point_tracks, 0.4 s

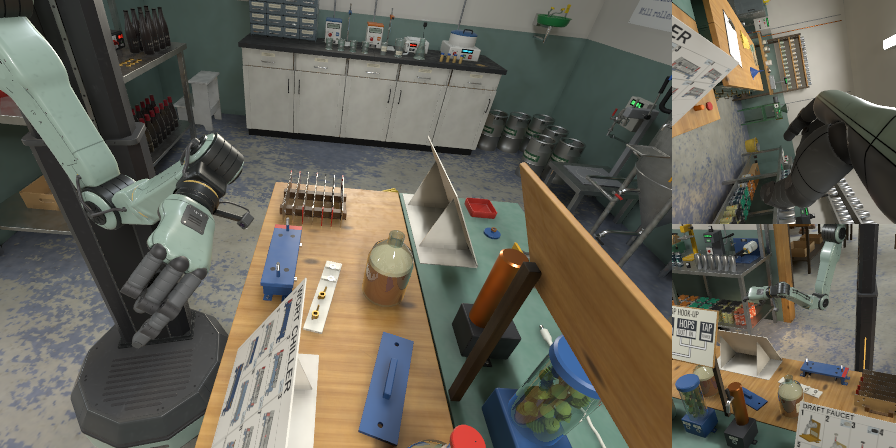R -253 122 458, -55 83 -9, 48 23 -85, 47, tips 20 11 149, 19 101 150, 8 52 90, -13 48 79. Base. Camera 757, 9 -79 -61
0: (197.4, 240.1, 0.469)
1: (143.6, 304.5, 0.486)
2: (144.0, 327.6, 0.429)
3: (0.020, 0.011, 0.149)
4: (0.019, 0.101, 0.150)
5: (0.008, 0.052, 0.090)
6: (-0.013, 0.048, 0.079)
base: (0.000, 0.000, 0.000)

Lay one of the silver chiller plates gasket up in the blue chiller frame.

0: (197.4, 239.7, 0.469)
1: (143.6, 304.2, 0.486)
2: (144.1, 327.2, 0.429)
3: (0.020, 0.010, 0.149)
6: (-0.014, 0.048, 0.079)
base: (-0.108, 0.001, -0.011)
